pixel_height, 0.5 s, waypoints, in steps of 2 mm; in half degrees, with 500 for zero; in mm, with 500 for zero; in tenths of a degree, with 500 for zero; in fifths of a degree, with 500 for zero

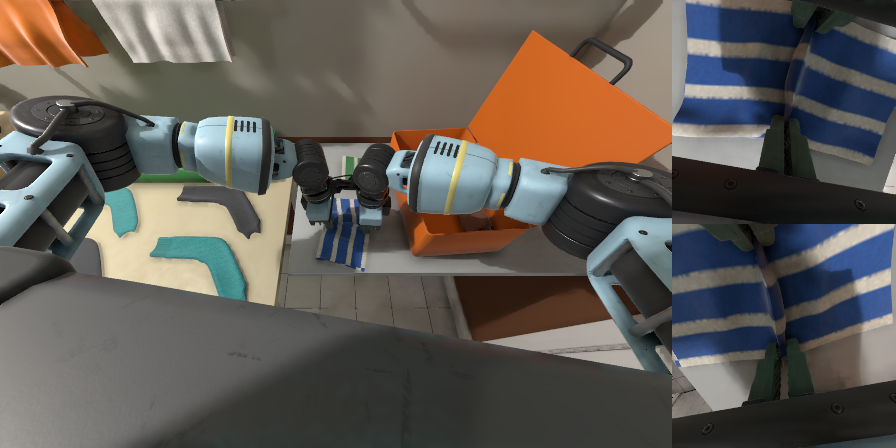R 83 509 317, 3 100 0, 10 0 100, 9. L -18 508 329, 17 99 -1, -10 0 -100, 3. Base. Head 9 57. Camera 1307, 0 84 54, 100 0 0

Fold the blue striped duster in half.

R367219414500500500496 L327216414500500500497 B500500500 E500500
